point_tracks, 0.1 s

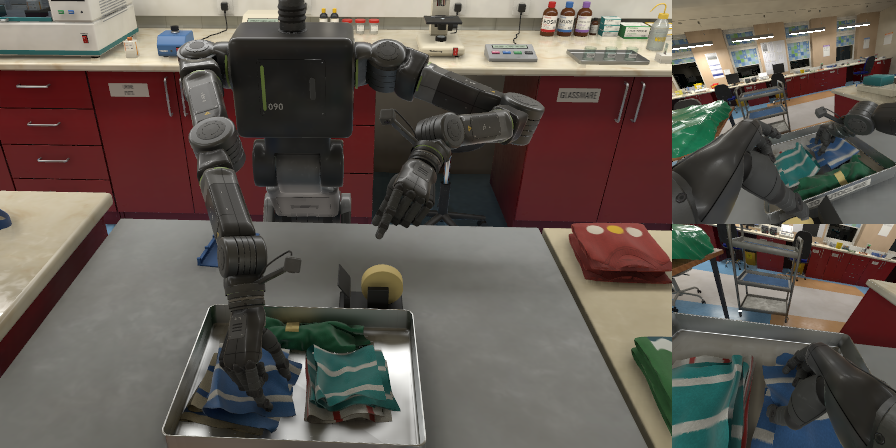R -97 266 920, 42 84 34, -34 50 -80, 33, tips 16 14 125, 15 80 125, 6 43 74, -10 40 66, -21 39 59. L 75 4 997, -53 83 17, 2 -19 98, 72, tips 15 12 123, 15 -105 124, 6 -44 74, -10 -40 66, -21 -39 60. Base. Camera 1520, 0 -86 -51
0: (239.3, 330.0, 0.879)
1: (281.8, 376.0, 0.941)
2: (267.7, 399.9, 0.899)
3: (0.016, 0.014, 0.125)
4: (0.015, 0.080, 0.125)
5: (0.006, 0.043, 0.074)
6: (-0.010, 0.040, 0.066)
7: (-0.021, 0.039, 0.059)
10: (416.2, 167.2, 0.977)
11: (376.6, 220.4, 1.042)
12: (379.5, 230.3, 0.952)
13: (0.015, 0.012, 0.123)
14: (0.015, -0.105, 0.124)
15: (0.006, -0.044, 0.074)
16: (-0.010, -0.040, 0.066)
17: (-0.021, -0.039, 0.060)
base: (0.000, 0.000, 0.000)

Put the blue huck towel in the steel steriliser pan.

0: (239.5, 330.2, 0.880)
1: (282.0, 376.1, 0.942)
2: (268.0, 399.9, 0.900)
3: (0.015, 0.014, 0.124)
5: (0.006, 0.043, 0.073)
10: (416.3, 167.2, 0.977)
11: (376.7, 220.4, 1.042)
12: (379.6, 230.3, 0.952)
15: (0.006, -0.043, 0.074)
